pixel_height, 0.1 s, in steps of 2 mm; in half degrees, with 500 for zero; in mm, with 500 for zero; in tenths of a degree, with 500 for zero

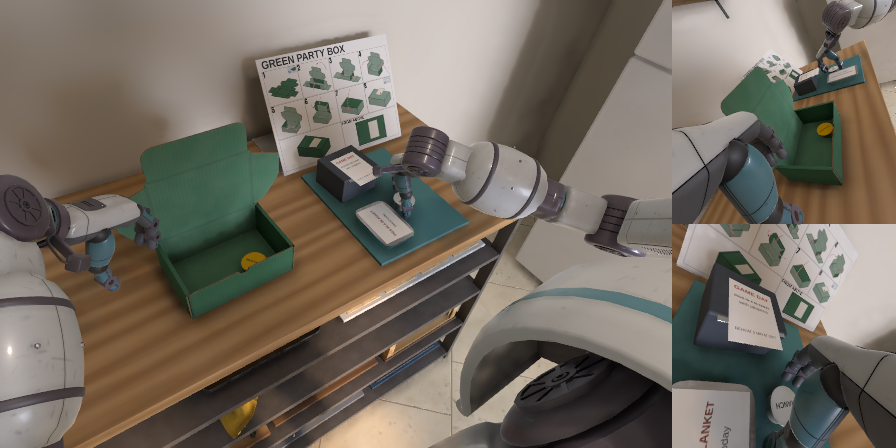R 241 751 858, 18 98 -1, -6 2 100, 81, tips 22 8 153, 30 109 155, 6 109 154. L -289 603 485, 3 100 8, -34 9 -94, 71, tips 21 -12 153, 30 -104 154, 5 -104 154. Base. Camera 1650, 7 71 70, 100 -9 0

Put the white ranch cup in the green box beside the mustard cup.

R401198446500500500491t500505500i500495500m500495500 L129259524500500500501t500500500i500500500m500500500 B500500500
